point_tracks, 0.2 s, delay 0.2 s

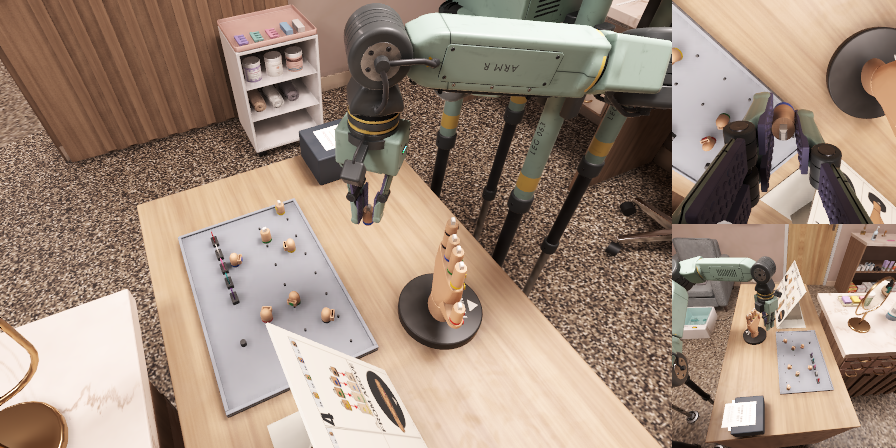R 49 -23 645, 2 68 74, 93 26 -27, 15. Base. Camera 658, -3 -67 -74
0: (371.3, 141.4, 0.556)
1: (357.0, 204.3, 0.649)
2: (379.3, 210.2, 0.640)
base: (0.000, 0.000, 0.000)

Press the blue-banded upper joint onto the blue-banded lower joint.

0: (447.0, 126.9, 0.498)
1: (425.4, 200.9, 0.587)
2: (440.6, 202.1, 0.585)
